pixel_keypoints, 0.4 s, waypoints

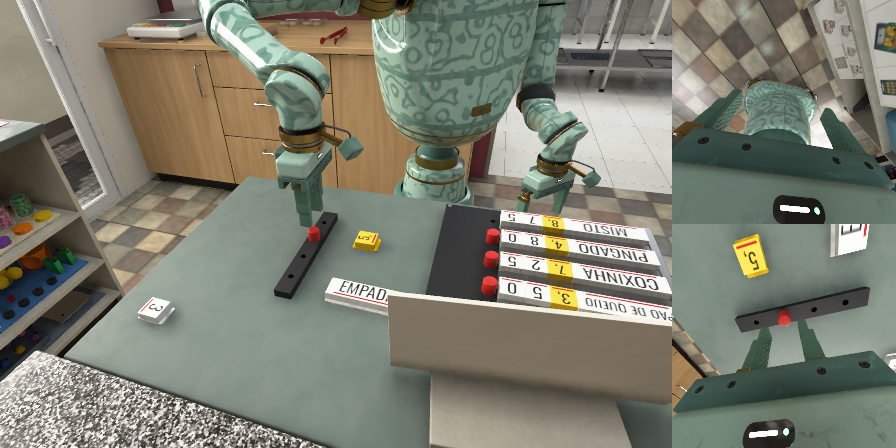R -42 -21 686, 6 81 58, -33 56 -76, 38. L 485 -22 973, 6 81 59, -91 29 -31, 110. Base. Camera 1312, -6 -81 -58

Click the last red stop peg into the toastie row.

R470413530 L713419500 B500500500
